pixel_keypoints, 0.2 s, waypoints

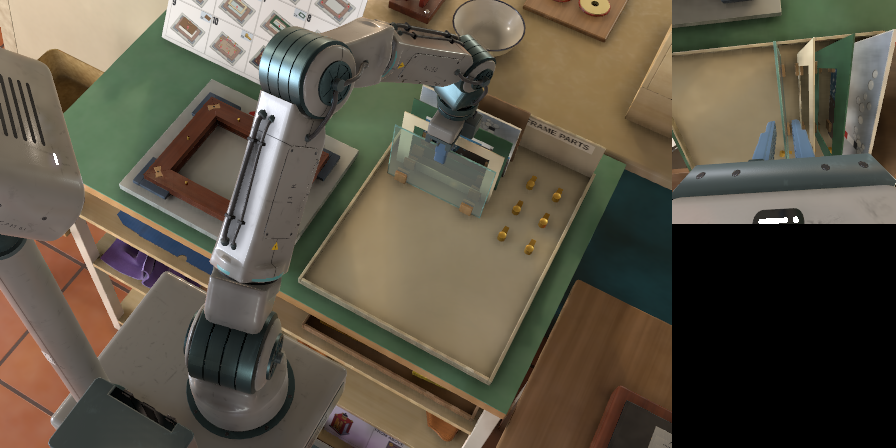R 193 -131 1461, -4 52 85, 50 -72 47, 21. Base. Camera 1319, 4 -52 -85

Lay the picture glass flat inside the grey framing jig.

R617329505601405505611381505 B500500500
